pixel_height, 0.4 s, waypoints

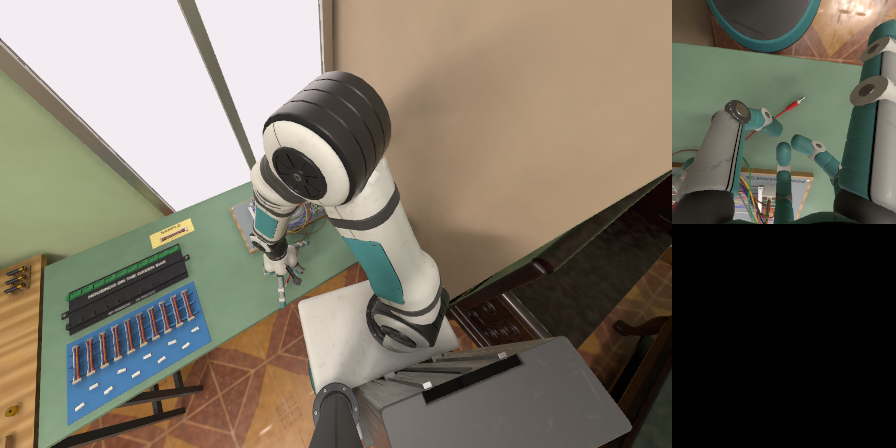R -168 766 287, 0 100 0, -96 0 27, 17, tips 0 -16 133, 113 -36 129, 10 13 133, -10 13 133, -113 -37 129. Base. Camera 832, 0 85 53, 100 0 0

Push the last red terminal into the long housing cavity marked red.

R286273054500496500501t500500500i500500500m500500500r500500500l500500500 B500500500
